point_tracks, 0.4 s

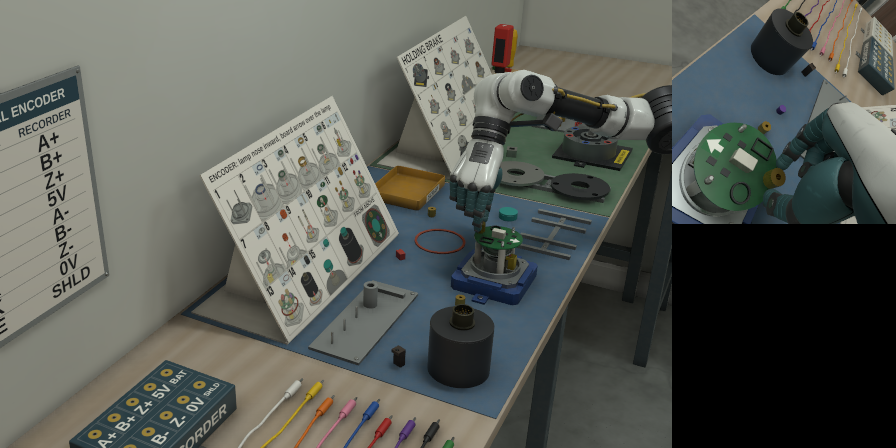R 255 -7 1493, 0 88 47, -44 42 -79, 10, tips 14 29 124, 15 65 125, 6 44 74, -10 41 65, -22 39 59. Base. Camera 797, 0 -89 -46
0: (485.6, 156.6, 1.437)
1: (482.5, 215.7, 1.505)
2: (477.4, 222.9, 1.482)
3: (0.014, 0.029, 0.124)
4: (0.015, 0.065, 0.125)
5: (0.006, 0.044, 0.074)
6: (-0.010, 0.041, 0.065)
7: (-0.022, 0.039, 0.059)
base: (0.000, 0.000, 0.000)

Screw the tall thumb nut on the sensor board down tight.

0: (484.2, 159.0, 1.439)
1: (476.1, 217.9, 1.507)
2: (481.8, 225.7, 1.481)
3: (0.015, 0.030, 0.124)
4: (0.015, 0.064, 0.125)
6: (-0.010, 0.040, 0.066)
